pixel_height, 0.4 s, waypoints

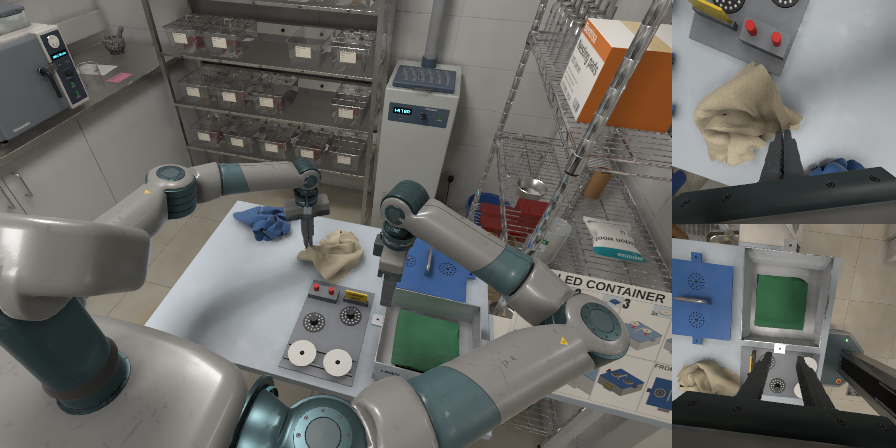R 132 695 532, 0 100 0, -30 0 -95, 45. L -73 851 847, 0 100 1, -96 0 -27, 2. Base. Camera 912, 1 68 74, 100 -2 0

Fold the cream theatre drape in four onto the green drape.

R381281228501465500500 L307227111500501500501 B500500500
